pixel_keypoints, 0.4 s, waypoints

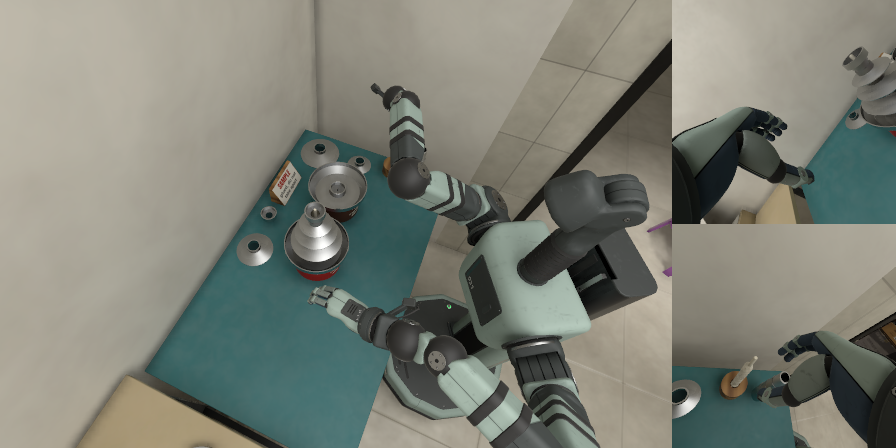R 209 -331 1142, -15 30 94, 86 -44 28, 52, tips 13 7 104, 20 72 106, 5 72 105, -8 34 56. L -11 176 770, -41 27 87, 73 68 13, 65, tips 13 0 105, 17 -78 105, 3 -78 105, -11 -79 102. Base. Camera 1135, 2 -51 -86

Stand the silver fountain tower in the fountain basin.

R599354568577380571600379557t500500500i500500500m500500500r500499499 L519613500507636500481601501t500499500i500501500m500500500r500501500 B500500500
